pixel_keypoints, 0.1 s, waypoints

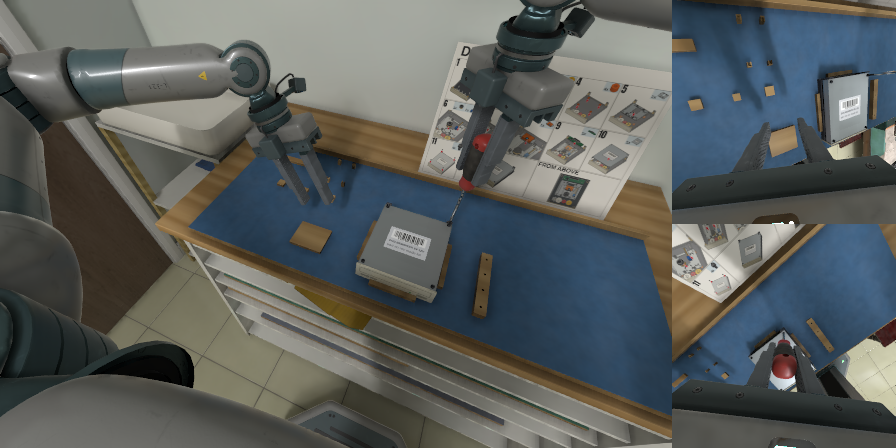R 224 -89 483, 2 65 76, 33 72 -61, 31. L -43 -55 607, 37 71 60, 84 3 -55, 50. Camera 509, 0 -64 -77

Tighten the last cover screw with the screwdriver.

R663312514640409497627426522 L452383502
